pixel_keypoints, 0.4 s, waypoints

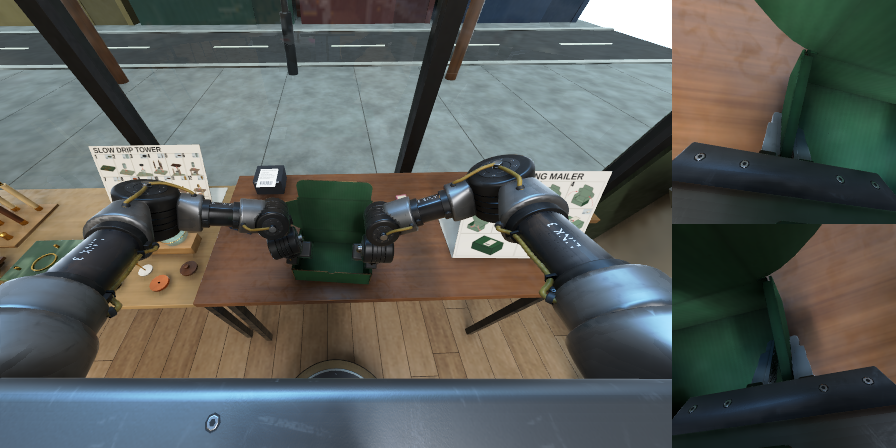R 105 109 761, 2 23 97, 100 7 -3, 18. L -125 101 776, 3 25 97, 100 5 -4, 9. Base. Head 0 52. Camera 697, 0 -62 -79

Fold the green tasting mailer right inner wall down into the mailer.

R536540499528546499533546500 L457537508466543508461543507 B499500500
